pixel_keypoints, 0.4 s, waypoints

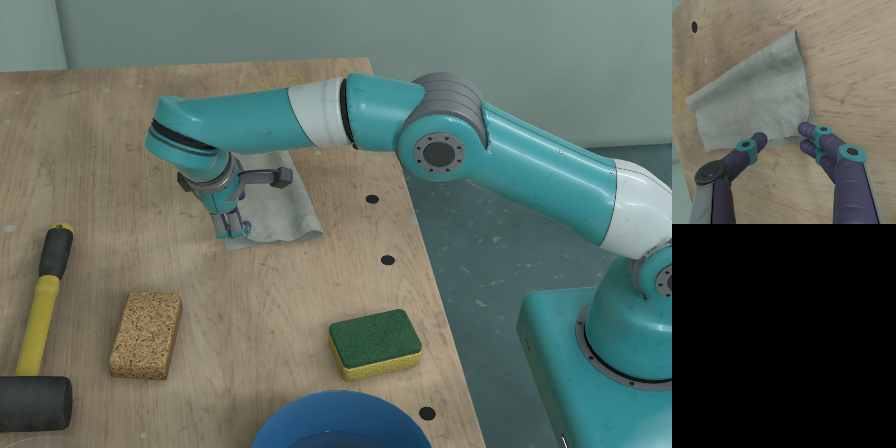R -124 -18 1173, 14 34 93, 1 94 -35, 30, tips 0 -23 122, 10 20 123, -10 22 123. Camera 840, 4 -73 -68

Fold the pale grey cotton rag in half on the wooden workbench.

R407386509420440506399489499t500498500i500505500m500503500
